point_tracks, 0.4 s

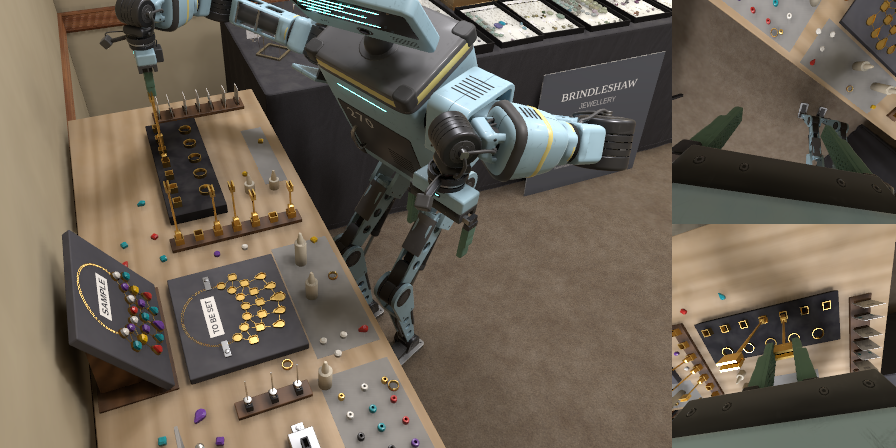R -489 -357 1535, -4 74 67, -36 -63 68, 24. L 187 16 1076, -2 73 68, -67 -52 54, 110. Base. Camera 1033, 2 -73 -68
0: (141.4, 44.8, 1.455)
1: (151.1, 91.8, 1.520)
2: (148.7, 83.9, 1.550)
10: (445.3, 181.0, 0.994)
11: (409.8, 213.7, 1.110)
12: (463.3, 250.6, 1.041)
base: (0.000, 0.000, 0.000)

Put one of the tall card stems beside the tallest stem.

0: (138.7, 45.5, 1.450)
1: (148.6, 90.2, 1.525)
2: (147.6, 86.5, 1.538)
